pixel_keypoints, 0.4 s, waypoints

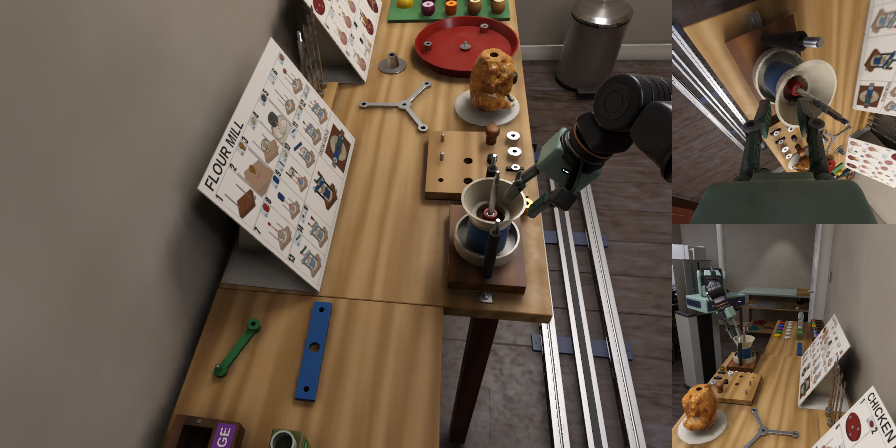R 302 -38 808, -29 48 83, -86 -51 -1, 34. Camera 779, -11 -64 -76

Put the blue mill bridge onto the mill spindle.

R710355409680450418646426420
